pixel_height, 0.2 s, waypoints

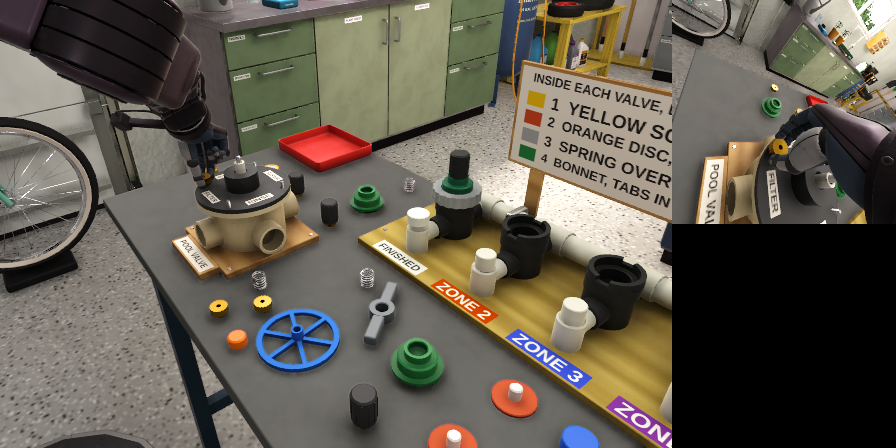R -232 357 730, 0 100 0, 2 0 100, 19, tips 12 25 105, 20 58 106, 6 57 106, -8 34 55, -18 33 50. Base. Camera 471, -2 53 85, 100 5 0

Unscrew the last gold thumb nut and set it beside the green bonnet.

R202176114500471500483t502520492i498489497m499488495r500500498l500500498 B500500500
